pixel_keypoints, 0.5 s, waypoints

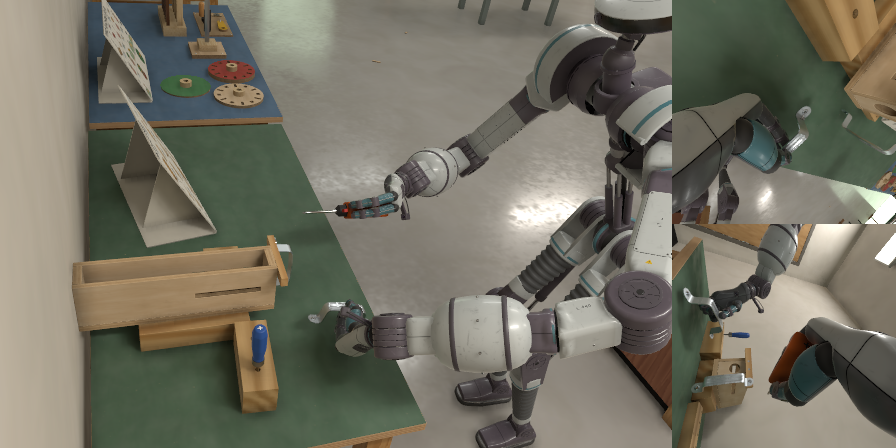R 44 -36 1546, -93 24 -29, 32 11 -94, 36, tips 26 30 154, 30 87 155, 5 85 154. L 28 201 1443, -9 -48 87, 38 -83 -42, 2, tips 21 -47 153, 29 -69 155, 6 -69 154. Base. Camera 1888, 13 -79 -60

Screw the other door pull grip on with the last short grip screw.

R560460500514476495520478505t500527492i499483495m500494498 L514683504511627503509633502t503477491i500516494m500507497 B500500500
